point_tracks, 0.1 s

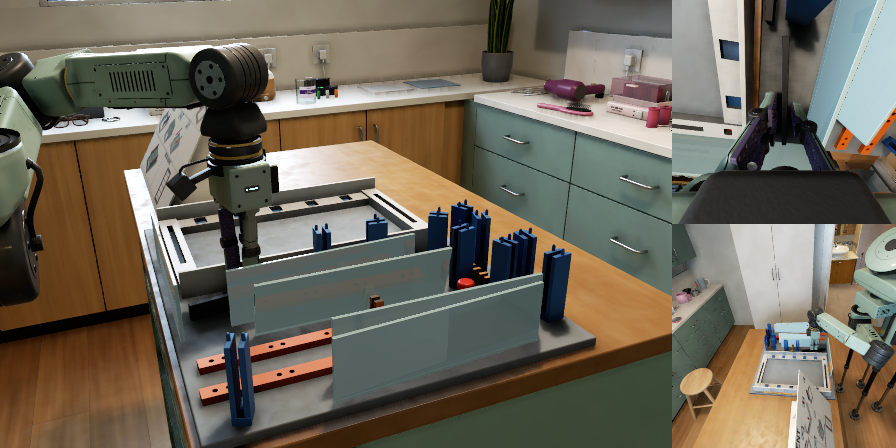R -115 58 788, 3 93 37, 49 31 -81, 18. Base. Camera 405, -3 -93 -37
0: (237.8, 179.3, 0.744)
1: (240.5, 262.8, 0.804)
2: (251.4, 273.5, 0.773)
base: (0.000, 0.000, 0.000)

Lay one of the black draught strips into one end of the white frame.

0: (239.3, 185.5, 0.746)
1: (241.4, 268.1, 0.805)
2: (252.1, 279.2, 0.775)
